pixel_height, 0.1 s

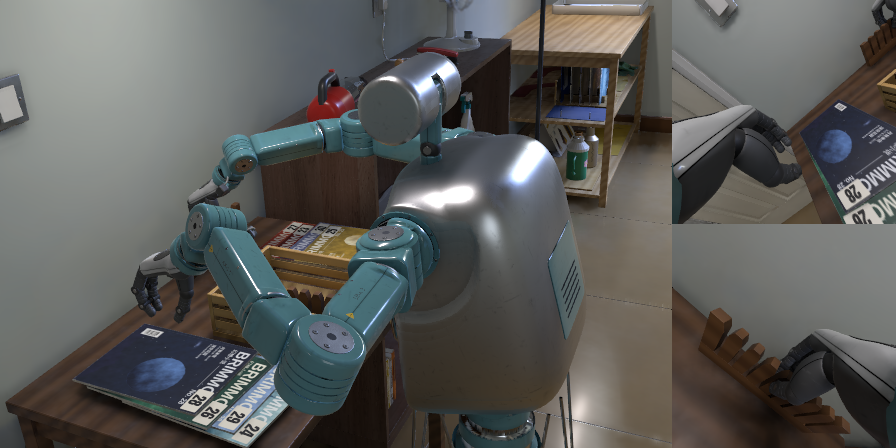R -349 748 1654, 0 100 0, -90 0 43, 8, tips 15 34 124, 21 57 126, 3 57 125. L -313 623 1081, -15 98 10, 88 18 -44, 30, tips 15 -24 124, 21 -69 125, 4 -69 126. Base. Camera 842, -3 41 91, 100 6 0

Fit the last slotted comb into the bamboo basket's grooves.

R205215135500499500492t502522492i499485494m501493497 L166309219500500500501t500500500i500500500m500500500 B500500500
